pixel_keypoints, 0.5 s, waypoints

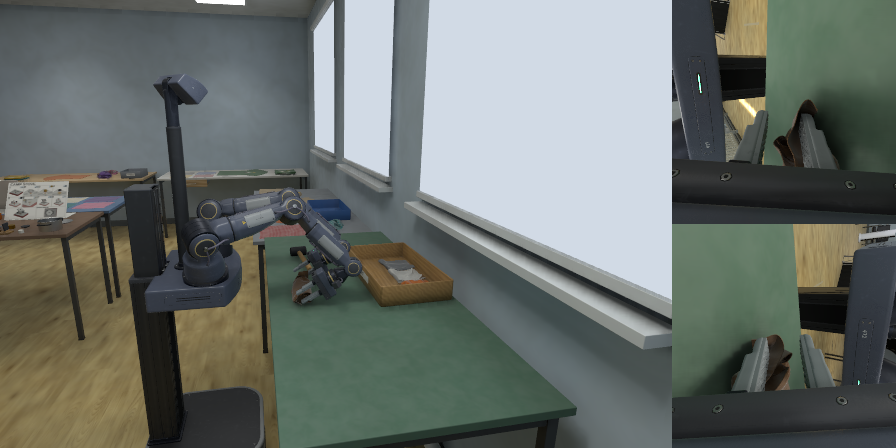R -129 274 1538, -86 50 0, -48 -83 -28, 30. L -163 214 1769, -86 51 0, 48 83 28, 30. Base. Camera 688, 0 -97 -25

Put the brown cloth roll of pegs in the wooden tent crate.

R494577499471611500465597500 L487547499468576500461563500 B500500500
